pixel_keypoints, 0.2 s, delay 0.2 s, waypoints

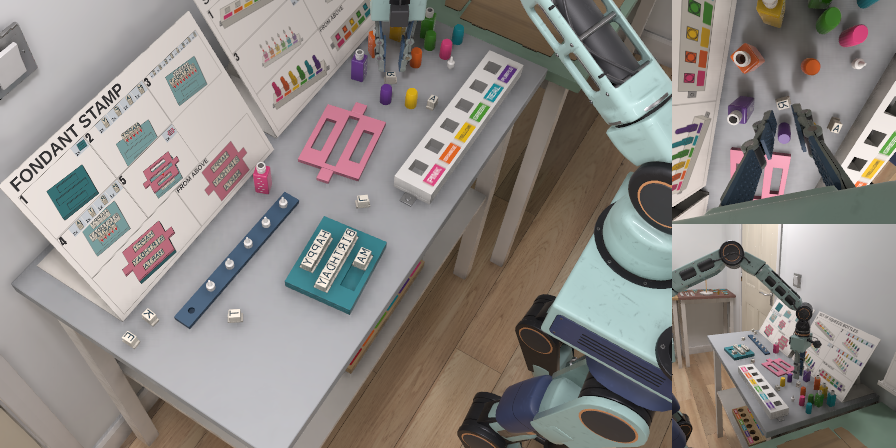R 108 -314 1499, 0 54 84, 100 -1 1, 26. Base. Camera 1156, 0 -54 -84

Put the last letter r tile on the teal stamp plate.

R559187505543259505567259505 B500500500
